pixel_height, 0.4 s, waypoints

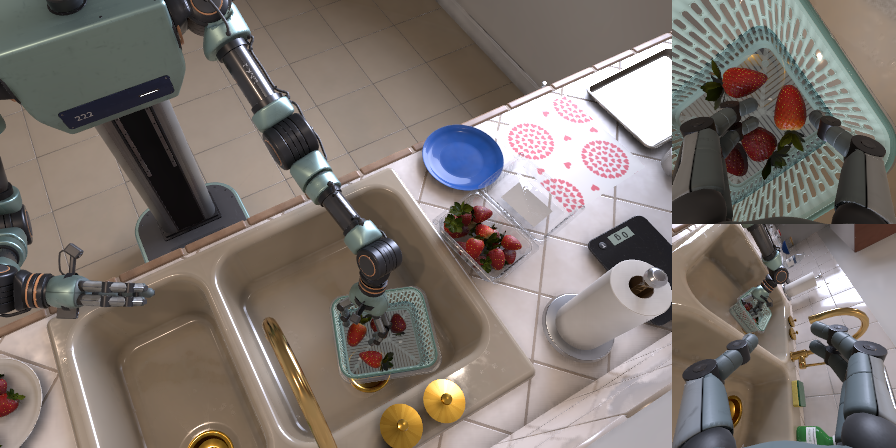R -340 820 298, 98 19 4, 19 -91 -38, 58, tips 0 -38 146, 12 37 147, -12 37 147. L 66 1108 316, -12 93 -35, -85 8 51, 57, tips 0 37 145, 12 -36 146, -12 -37 146. Camera 1167, 1 88 47, 100 -1 0

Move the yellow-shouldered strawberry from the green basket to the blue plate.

R141292346500500501501t500500500i500500500m500500500 L358333037500499498501t500502500i500500500m500499500
